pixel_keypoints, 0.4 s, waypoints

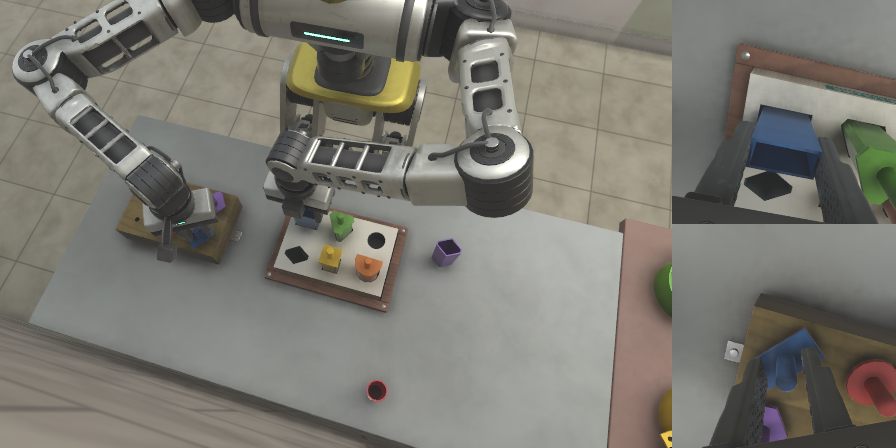R -258 16 879, 3 37 93, -97 22 -6, 27. L -58 -22 884, 4 37 93, 96 26 -14, 43. Base. Camera 895, -3 -37 -93

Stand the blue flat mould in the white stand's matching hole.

R342476508370511506357515508 L462441508489492506449476508 B500500500
